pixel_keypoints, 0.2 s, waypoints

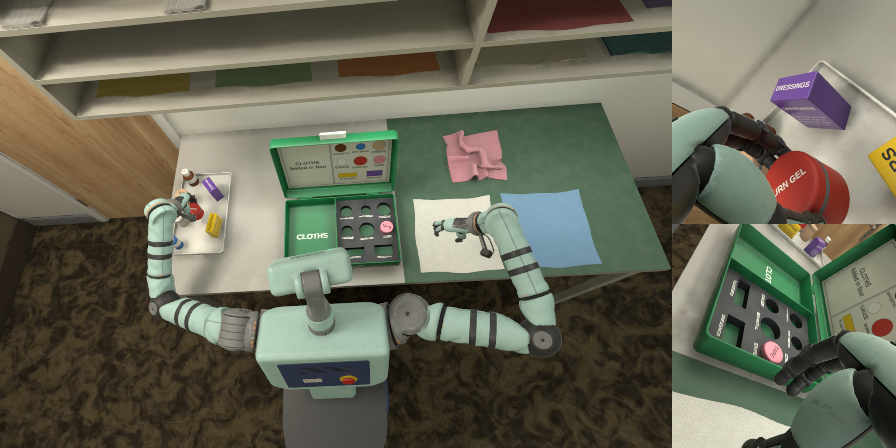R 338 37 1078, 7 39 92, -91 -36 23, 48, tips 13 9 104, 18 69 106, 3 70 105. L -514 -52 1277, 6 39 92, 7 92 -40, 45, tips 13 -10 105, 18 -68 105, 3 -68 105. Base. Camera 1209, -7 -39 -92

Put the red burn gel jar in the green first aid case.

R619493500622524499598510501t500500500i500500500m500500500 L339449485354483488356465484t501486498i500510499m500506499
